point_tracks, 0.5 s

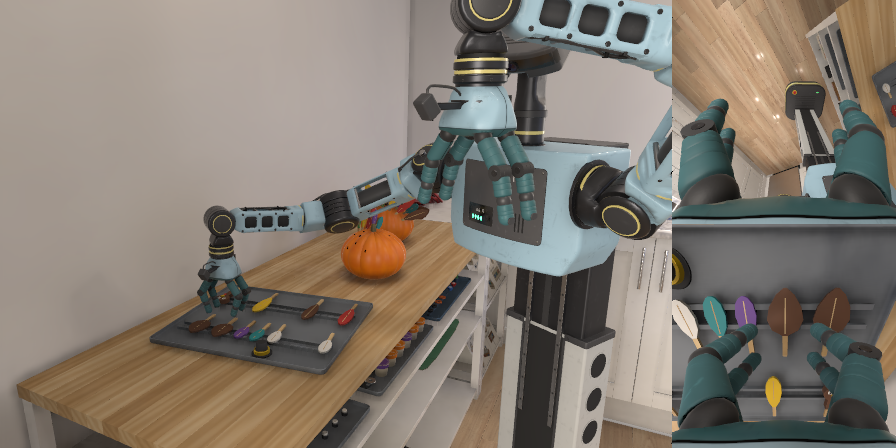R -277 207 1284, 1 97 25, -94 -7 33, 54, tips 19 -35 131, 19 35 131, -19 35 131, -19 -35 131. L 165 -28 618, 1 97 25, -53 -21 82, 112, tips 19 66 131, 19 -66 131, -19 -66 131, -19 66 131. Base. Camera 587, -1 -97 -25
0: (221.1, 260.1, 1.254)
1: (237.2, 307.7, 1.272)
2: (211.5, 303.9, 1.296)
3: (0.019, -0.035, 0.131)
4: (0.019, 0.035, 0.131)
5: (-0.019, 0.035, 0.131)
6: (-0.019, -0.035, 0.131)
10: (477.6, 96.9, 0.588)
11: (434.3, 191.1, 0.673)
12: (516.7, 209.9, 0.564)
13: (0.019, 0.066, 0.131)
14: (0.019, -0.066, 0.131)
15: (-0.019, -0.066, 0.131)
16: (-0.019, 0.066, 0.131)
base: (0.000, 0.000, 0.000)

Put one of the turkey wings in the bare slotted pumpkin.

0: (221.6, 270.7, 1.261)
1: (237.6, 318.0, 1.278)
2: (212.1, 313.8, 1.303)
4: (0.019, 0.036, 0.131)
6: (-0.019, -0.036, 0.131)
10: (477.6, 97.0, 0.588)
11: (434.2, 191.1, 0.673)
12: (516.5, 210.0, 0.564)
